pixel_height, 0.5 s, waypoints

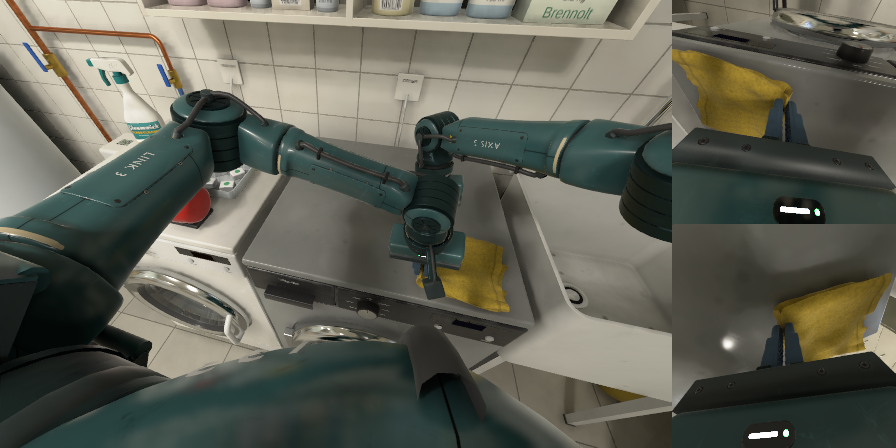R 206 421 376, 12 96 -24, 92 -20 -33, 5. L 168 422 270, 22 96 15, -93 16 34, 6. Base. Head 18 47. Camera 467, 0 74 68, 100 0 0

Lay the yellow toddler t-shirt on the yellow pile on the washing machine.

R479145234511512526499 L471182233512512525499 B500500500
